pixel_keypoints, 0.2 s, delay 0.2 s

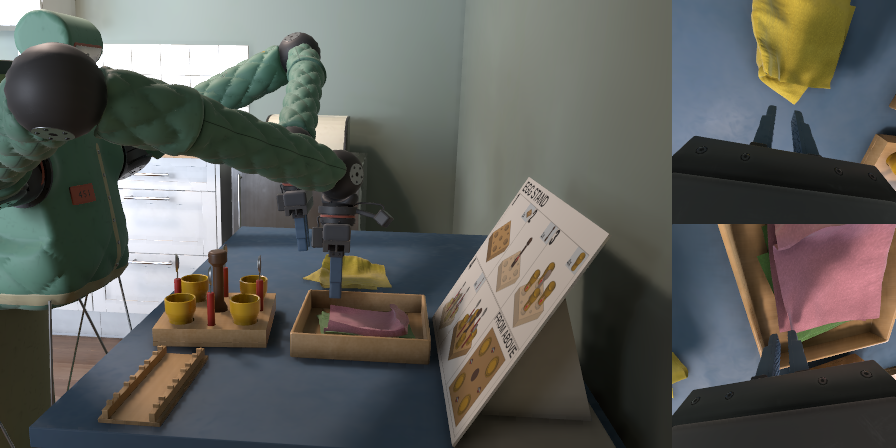R -1 119 1151, -3 100 4, -2 4 -100, 13. L -70 42 1385, 9 97 21, -8 21 -97, 23. Base. Camera 419, 2 -98 -22

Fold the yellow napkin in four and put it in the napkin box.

R504476495503572503501578503 L461446500 B500500500
